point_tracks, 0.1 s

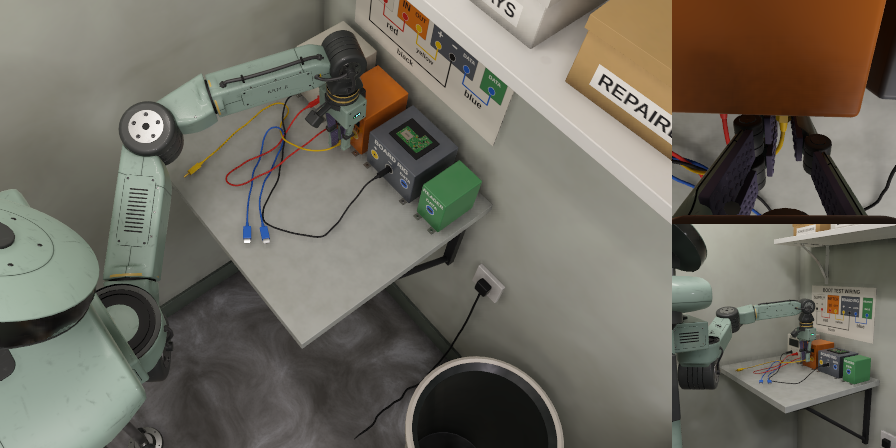R 12 -177 1421, -1 49 87, 64 67 -37, 11. Base. Camera 1196, 3 -50 -86
0: (341.7, 101.3, 1.317)
1: (336.1, 133.7, 1.427)
2: (345.6, 143.0, 1.416)
base: (0.000, 0.000, 0.000)

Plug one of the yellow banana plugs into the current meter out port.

0: (344.8, 99.4, 1.319)
1: (340.9, 133.3, 1.428)
2: (347.1, 139.3, 1.421)
